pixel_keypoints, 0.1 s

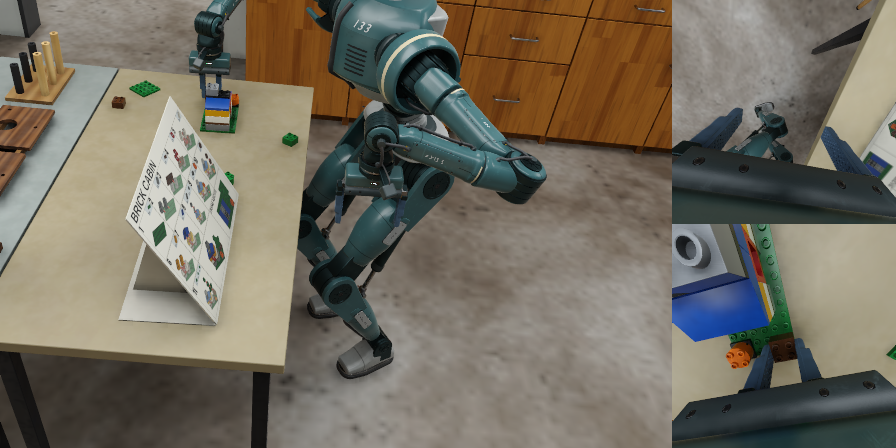R -360 -376 1950, -9 76 64, -100 -5 -8, 30. L 65 -12 1388, -9 76 64, -100 -6 -6, 110. Base. Camera 1802, 10 -76 -64

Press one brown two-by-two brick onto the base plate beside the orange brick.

R374250502382308502368306502 L538419500 B500500500
